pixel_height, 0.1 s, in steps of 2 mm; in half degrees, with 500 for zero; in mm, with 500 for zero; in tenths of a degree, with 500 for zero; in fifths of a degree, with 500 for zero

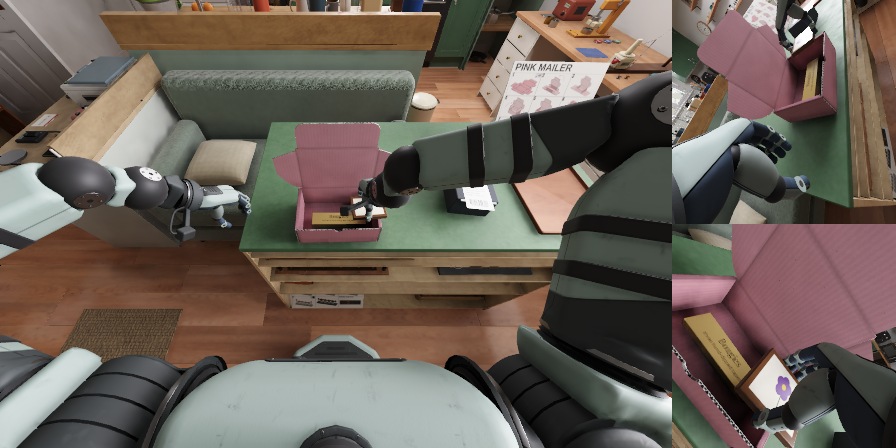R 78 475 359, 1 100 0, -13 1 99, 65, tips 12 2 105, 17 80 107, 4 79 105, -11 79 103. L -242 454 307, 0 100 0, -69 0 -73, 36, tips 13 -15 104, 17 -64 105, 3 -64 105, -11 -64 102. Base. Head 0 57. Camera 1439, 0 84 54, 100 0 0

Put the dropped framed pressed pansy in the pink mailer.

R345203478500508501485t499522499i500493502m500491499r500496500 L236217493500500500499t500500500i500500500m500499500r499500500 B500500500
